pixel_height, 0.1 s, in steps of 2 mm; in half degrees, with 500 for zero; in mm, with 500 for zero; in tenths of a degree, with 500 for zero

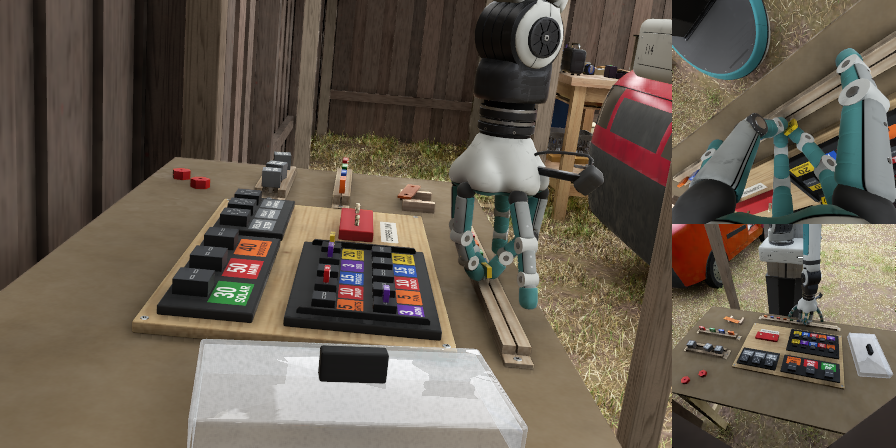R 190 262 834, 0 100 0, -100 0 3, 0, tips 0 -6 145, 89 -29 145, 4 10 147, -7 3 145, -89 -29 145. Base. Camera 1153, 2 26 96, 100 -8 0

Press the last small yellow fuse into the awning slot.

R486267444500500500499t500508495i500500500m495488493r505498498l500500500 B500500500
